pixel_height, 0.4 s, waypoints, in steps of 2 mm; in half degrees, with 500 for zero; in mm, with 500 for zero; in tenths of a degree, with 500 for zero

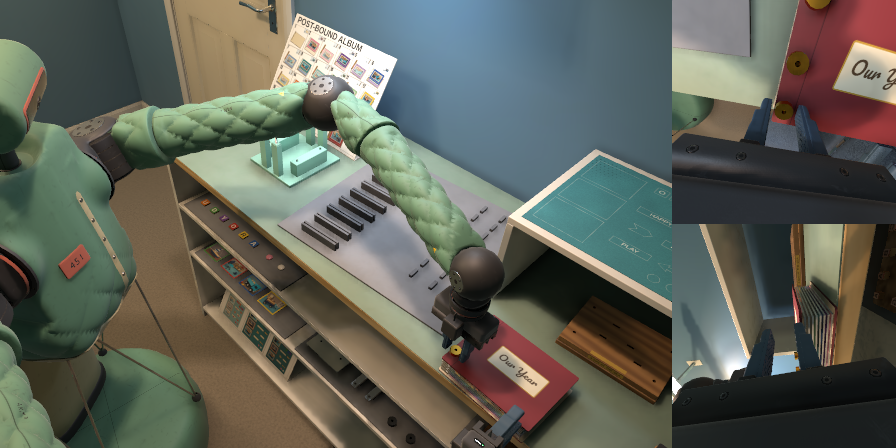R 310 877 478, 74 -1 68, 7 99 -7, 26. L 235 879 623, -1 100 0, 66 0 -75, 30. Base. Camera 1758, 1 67 74, 100 -1 0

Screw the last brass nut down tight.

R513419440499500499500 L455347439500401500500 B500500500
